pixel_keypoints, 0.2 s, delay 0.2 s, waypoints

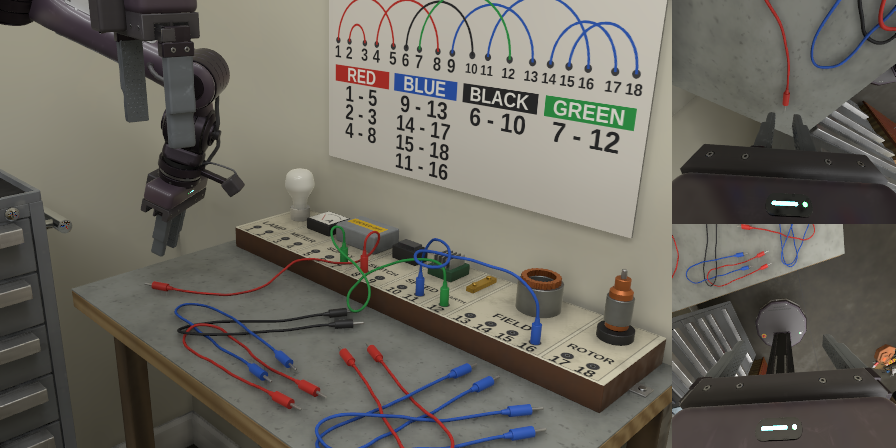R -157 -92 642, 0 94 34, 52 29 -80, 110. L -273 30 1167, -28 84 47, -35 36 -86, 25. Base. Camera 512, 0 -94 -34

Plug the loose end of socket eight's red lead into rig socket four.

R310136499299325499347364499 L343453511318555509333540509 B500500500
